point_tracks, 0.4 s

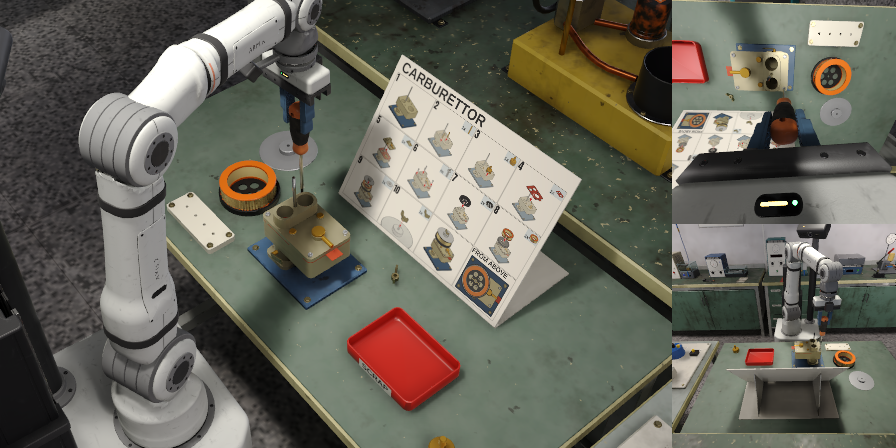R -63 -172 1542, 0 69 73, -71 -51 48, 31. Base. Camera 1292, 0 -68 -73
0: (294.5, 60.0, 1.455)
1: (307.6, 126.1, 1.530)
2: (286.3, 112.1, 1.554)
base: (0.000, 0.000, 0.000)

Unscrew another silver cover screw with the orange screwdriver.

0: (294.0, 57.8, 1.452)
1: (300.7, 119.8, 1.535)
2: (292.5, 114.2, 1.545)
